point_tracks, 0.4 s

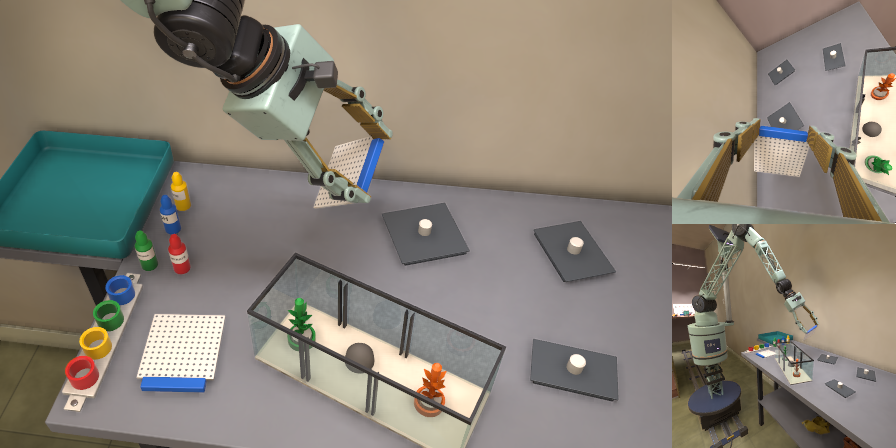R 43 -93 940, 56 40 73, -32 91 -25, 93. Base. Camera 1653, 0 -69 -72
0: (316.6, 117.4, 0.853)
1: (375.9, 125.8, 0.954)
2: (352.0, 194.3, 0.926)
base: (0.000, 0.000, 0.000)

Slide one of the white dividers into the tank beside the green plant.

0: (293.7, 112.6, 0.818)
1: (369.0, 127.4, 0.902)
2: (346.1, 192.7, 0.869)
